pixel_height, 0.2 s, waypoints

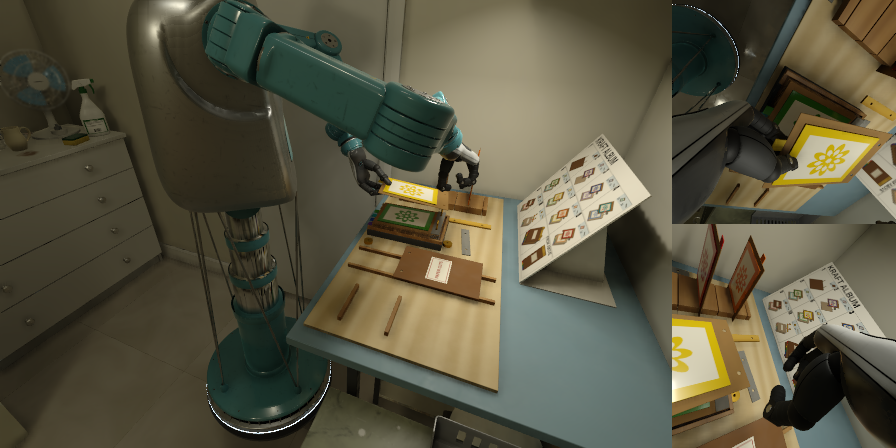R 288 359 739, 0 100 0, 95 0 31, 13, tips 17 27 107, 18 67 108, 6 44 74. L 142 400 866, 73 16 -67, 19 -98 -2, 0, tips 15 -41 123, 21 -53 125, 3 -54 125. Base. Camera 540, 0 52 85, 100 1 0

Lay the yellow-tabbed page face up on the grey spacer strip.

R454190182500500500501t500500500i500499500m500500499 L385187129508510497500t503464479i497526485m502514493 B500500500
